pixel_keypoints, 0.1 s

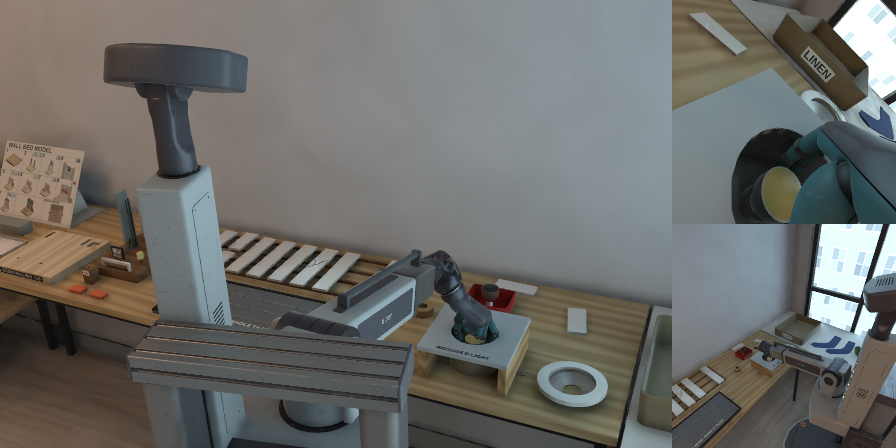R 358 298 1950, -1 90 43, 94 15 -30, 57, tips 15 12 122, 24 84 123, 6 84 122, -9 31 76, -18 31 68. Base. Camera 1196, -6 -90 -43

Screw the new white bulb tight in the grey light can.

R640611501621672490652668509t500500500i500500500m501504500r500501502l500501502 B500500500
